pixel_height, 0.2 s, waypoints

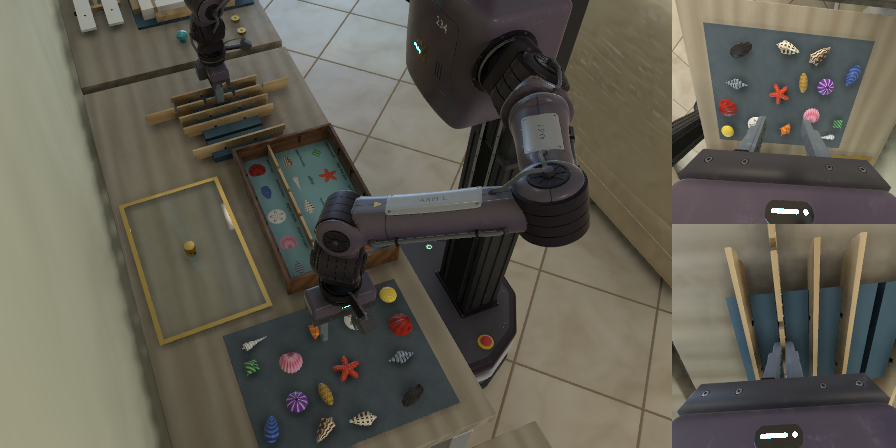R -301 1163 1340, 0 100 0, 40 0 -92, 5. L 11 1034 583, 0 100 0, -93 0 -37, 50. Base. Camera 1198, 0 79 62, 100 0 0

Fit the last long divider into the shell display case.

R218092048500500500495 L339326164500500500500 B500500500
